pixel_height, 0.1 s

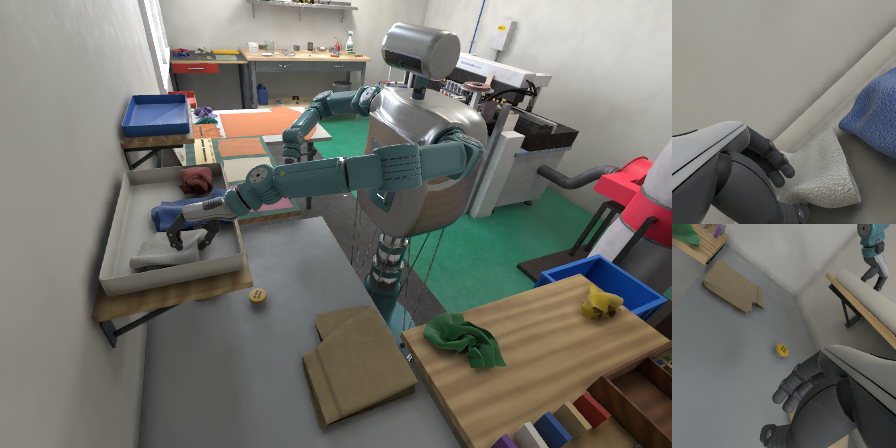R -134 667 1086, -1 99 -11, -14 -11 -99, 24, tips 15 27 124, 21 66 125, 4 67 125. L -293 490 554, -38 91 -15, 84 41 35, 30, tips 15 -24 124, 21 -69 125, 4 -69 125. Base. Camera 860, 4 59 80, 100 -7 0

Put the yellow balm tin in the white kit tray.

R289192193500500500499t500499500i500500500m500500500 L190242372t501501500i500500500m500500500 B500500500
